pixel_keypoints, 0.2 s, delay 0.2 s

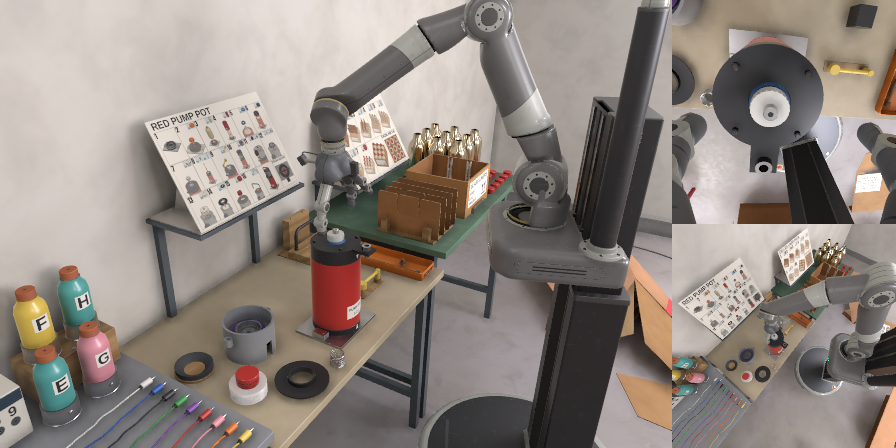R 4 -30 1444, 6 87 50, 49 -46 74, 135, tips 0 -81 176, 30 124 157, 0 77 178, -30 125 157. Base. Camera 930, -1 -91 -42

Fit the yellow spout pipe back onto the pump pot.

R509416533509497527510459534t500501500i500501500m500497500r500499500 B500500500
